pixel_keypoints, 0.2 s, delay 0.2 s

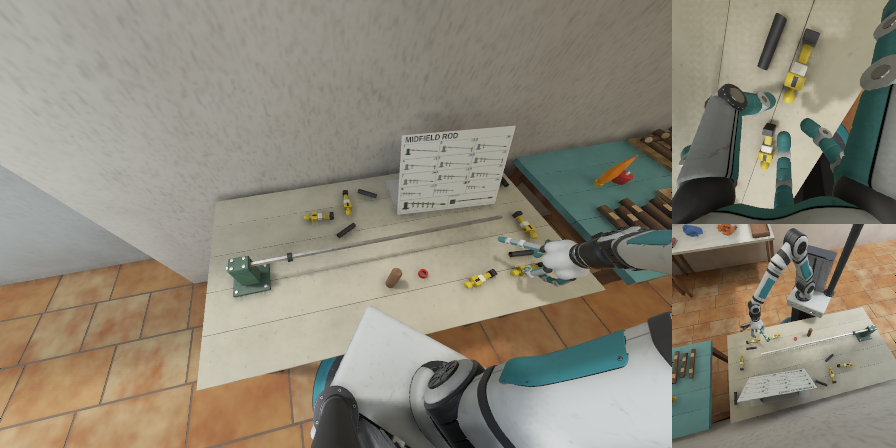R 608 122 679, 12 30 95, -37 90 -23, 42, tips 0 -29 146, 113 -37 129, 17 23 146, -17 23 146, -113 -37 129. Base. Camera 1564, 0 -55 -84

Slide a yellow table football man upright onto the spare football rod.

R731550511698543510694576507t500500501i501500499m500500500r500500500l499500499 B500500500
